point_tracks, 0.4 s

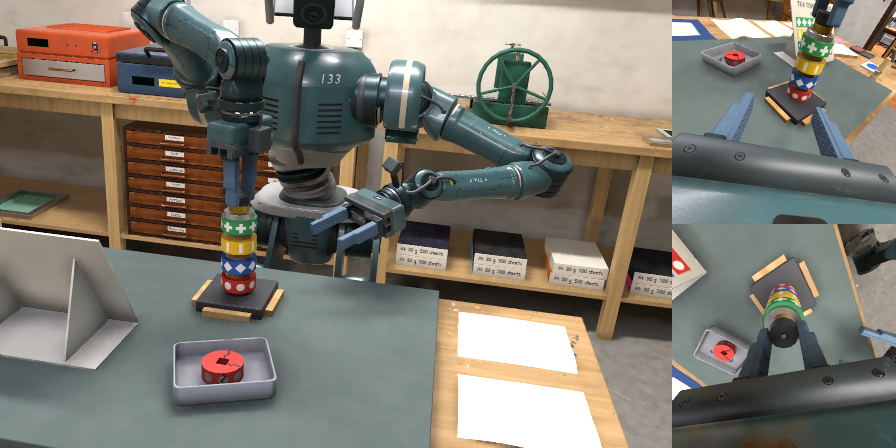R -150 -45 1047, -6 93 35, 45 -29 84, 32. L -8 17 1129, -80 39 -46, -59 -31 75, 70. Base. Camera 546, 6 -93 -35
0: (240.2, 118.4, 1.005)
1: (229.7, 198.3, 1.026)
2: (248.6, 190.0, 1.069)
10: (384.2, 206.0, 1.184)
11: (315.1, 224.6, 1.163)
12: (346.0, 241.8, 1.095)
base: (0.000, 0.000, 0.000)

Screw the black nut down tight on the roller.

0: (240.3, 119.1, 1.006)
1: (231.3, 201.0, 1.018)
2: (246.3, 188.4, 1.079)
10: (384.1, 206.0, 1.184)
11: (315.0, 224.6, 1.162)
12: (345.9, 241.8, 1.095)
